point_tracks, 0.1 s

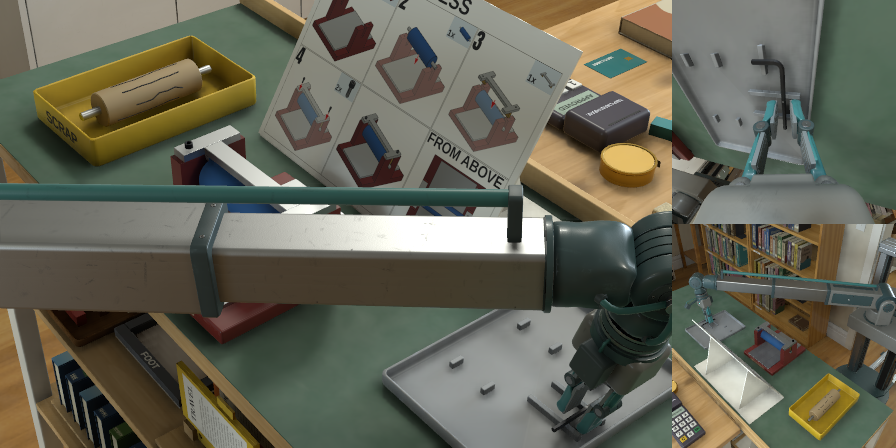R 245 183 1097, -16 65 75, 58 67 -46, 15. Base. Camera 832, 0 -80 -60
0: (623.8, 338.2, 1.007)
1: (569.1, 393.5, 1.105)
2: (593.3, 420.2, 1.089)
base: (0.000, 0.000, 0.000)

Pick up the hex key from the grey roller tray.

0: (622.6, 340.2, 1.009)
1: (568.1, 395.2, 1.107)
2: (592.3, 421.9, 1.091)
